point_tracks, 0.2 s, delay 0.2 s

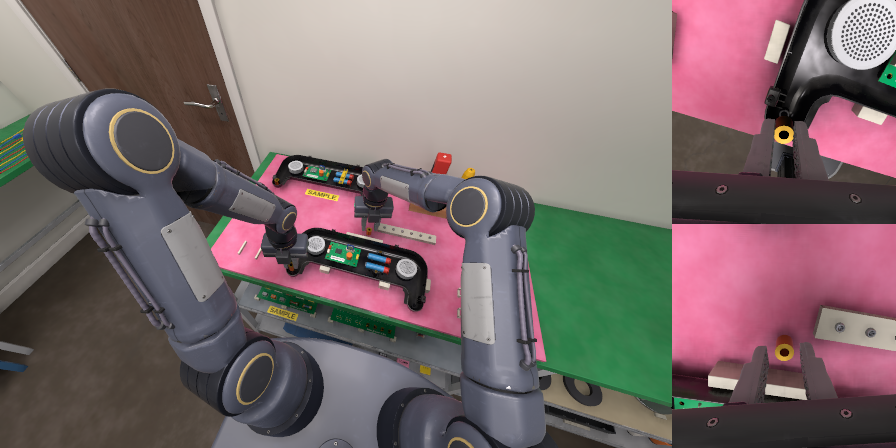R 110 9 831, 0 61 79, 100 2 -1, 28. L -128 113 723, 0 61 79, 100 3 -2, 16. Base. Camera 715, 0 -61 -80
0: (373.2, 200.8, 0.736)
1: (361.3, 225.6, 0.832)
2: (376.1, 226.0, 0.831)
10: (283.2, 239.2, 0.627)
11: (296.4, 262.9, 0.722)
12: (283.7, 262.5, 0.723)
base: (0.000, 0.000, 0.000)

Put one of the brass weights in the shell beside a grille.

0: (373.1, 202.9, 0.744)
1: (361.3, 227.2, 0.839)
2: (376.0, 227.5, 0.839)
10: (284.4, 242.5, 0.640)
11: (296.8, 265.4, 0.735)
12: (285.2, 265.0, 0.736)
